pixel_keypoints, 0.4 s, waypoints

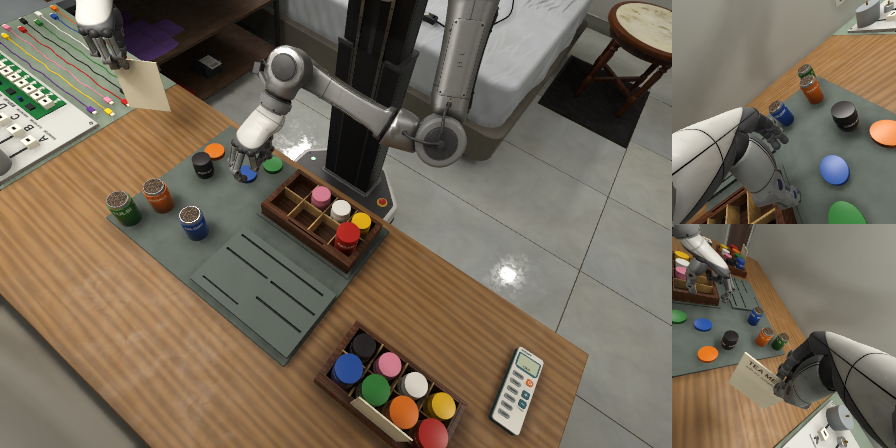R -477 -363 806, -10 52 85, 7 86 -51, 0, tips 18 46 133, 25 60 134, 7 58 132, -11 43 71. L -189 -140 837, -10 51 85, 62 -64 46, 68, tips 12 -9 134, 25 -93 136, 6 -92 136, -11 -43 71. Base. Camera 770, 10 -51 -85

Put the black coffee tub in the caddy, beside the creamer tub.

R262173500t504520491i498490496m499491495r500500500 L348320508376365509345398504t500500500i500500500m500500500r500500500 B500500500
